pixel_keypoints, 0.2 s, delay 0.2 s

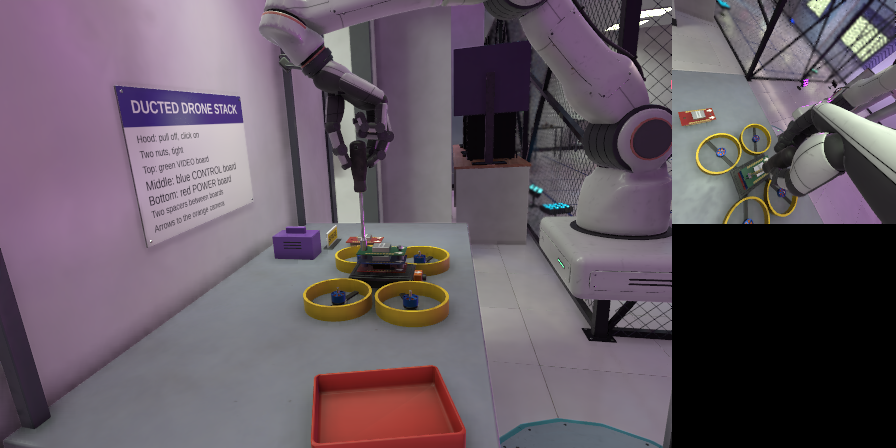R 48 -138 829, 7 97 23, 95 -14 29, 27, tips 22 40 177, 34 88 178, 8 89 178, -14 57 93, -30 56 84. Base. Camera 1215, -8 -97 -25

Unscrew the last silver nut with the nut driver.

R518312501517401495526400506t501517496i499491498m500493497r500500493l501502494 B500500500
